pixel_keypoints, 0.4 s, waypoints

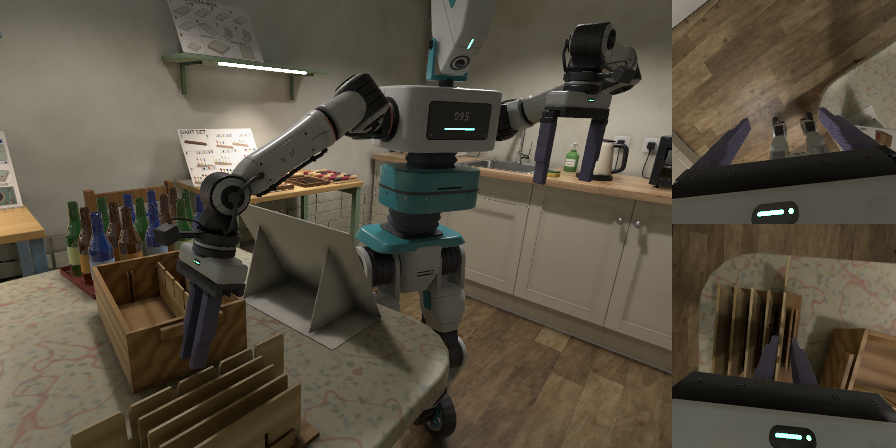R -223 205 619, -22 97 10, -70 -23 67, 22. L 473 -98 819, -4 96 28, -92 8 -39, 128. Base. Camera 1250, 4 -96 -28

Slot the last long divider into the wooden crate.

R373590491366709489353691488 L737339500 B500500500
